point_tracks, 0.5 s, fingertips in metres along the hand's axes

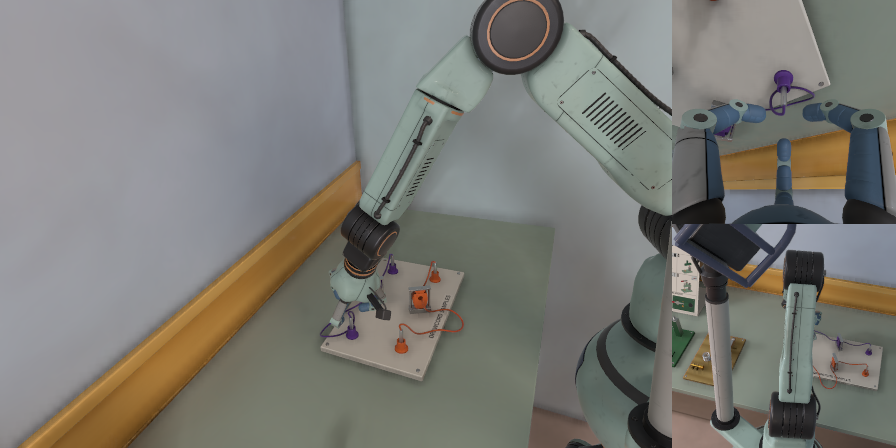R 24 175 896, -13 66 74, -99 -7 -12, 46, tips 0 -31 136, 27 16 138, -27 16 137. Base. Camera 1460, -10 -88 -47
0: (355.9, 274.6, 0.807)
1: (361.9, 307.9, 0.900)
2: (330.6, 306.5, 0.893)
3 thumb: (0.000, -0.031, 0.136)
4 index: (0.027, 0.016, 0.138)
5 middle: (-0.027, 0.016, 0.137)
base: (0.000, 0.000, 0.000)

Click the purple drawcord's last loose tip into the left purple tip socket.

0: (363.5, 228.7, 0.769)
1: (383.1, 273.9, 0.850)
2: (335.9, 277.0, 0.841)
3 thumb: (0.000, -0.045, 0.147)
4 index: (0.039, 0.023, 0.147)
5 middle: (-0.039, 0.023, 0.146)
